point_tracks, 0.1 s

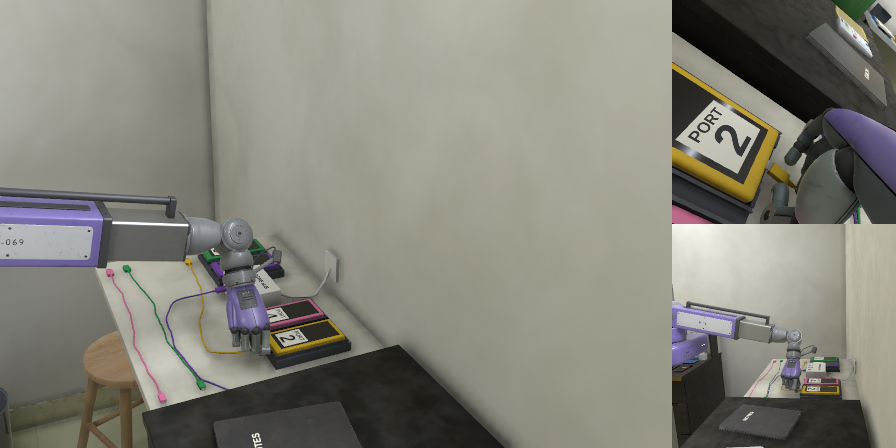R -153 250 1338, -2 89 46, 36 44 -82, 7, tips 17 29 104, 18 66 105, 6 36 87, -8 32 78, -18 32 71. Base. Camera 781, 3 -92 -39
0: (254.9, 299.4, 1.283)
1: (255.4, 346.2, 1.349)
2: (259.0, 354.2, 1.328)
3: (0.017, 0.029, 0.104)
4: (0.018, 0.066, 0.105)
5: (0.006, 0.036, 0.087)
6: (-0.008, 0.032, 0.078)
7: (-0.018, 0.032, 0.071)
base: (0.000, 0.000, 0.000)

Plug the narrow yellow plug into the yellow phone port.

0: (255.3, 297.6, 1.292)
1: (254.5, 347.3, 1.351)
2: (257.9, 354.5, 1.328)
3: (0.018, 0.029, 0.105)
4: (0.017, 0.066, 0.105)
6: (-0.008, 0.031, 0.078)
